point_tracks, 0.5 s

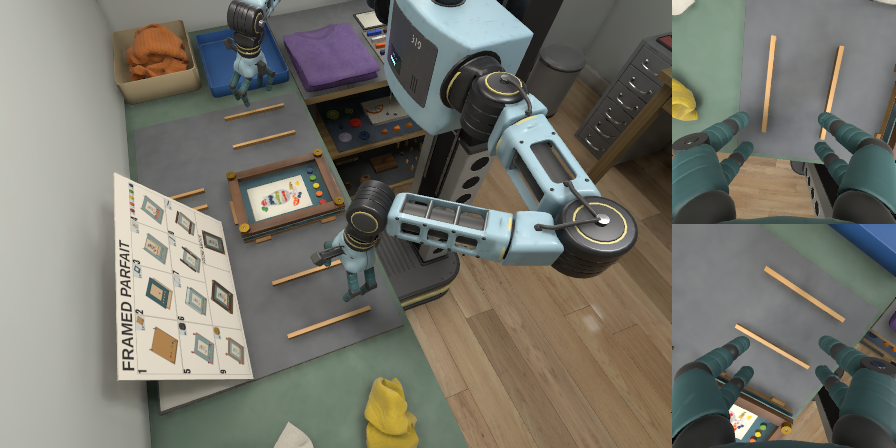R -238 -380 1072, -11 47 87, 62 -66 43, 70, tips 19 -43 129, 19 44 129, -19 44 129, -19 -43 129. L 18 107 770, -17 60 78, -45 -75 48, 70, tips 19 43 129, 19 -43 129, -19 -43 129, -19 43 129. Base. Camera 1636, -1 -54 -84
0: (248.6, 54.8, 0.967)
1: (241.0, 99.0, 1.052)
2: (263.4, 83.2, 1.091)
3: (0.019, -0.043, 0.129)
4: (0.019, 0.044, 0.129)
5: (-0.019, 0.044, 0.129)
6: (-0.019, -0.043, 0.129)
10: (356.5, 242.2, 0.676)
11: (334.1, 257.6, 0.791)
12: (354.2, 293.1, 0.748)
13: (0.019, 0.043, 0.129)
14: (0.019, -0.043, 0.129)
15: (-0.019, -0.043, 0.129)
16: (-0.019, 0.043, 0.129)
base: (0.000, 0.000, 0.000)

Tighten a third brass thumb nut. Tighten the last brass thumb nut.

0: (265.6, 40.9, 1.019)
1: (263.8, 88.4, 1.092)
2: (263.5, 69.7, 1.141)
4: (0.019, 0.043, 0.129)
5: (-0.019, 0.043, 0.129)
10: (356.6, 243.6, 0.676)
11: (333.5, 259.9, 0.790)
12: (355.1, 294.6, 0.748)
14: (0.019, -0.043, 0.130)
16: (-0.019, 0.043, 0.130)
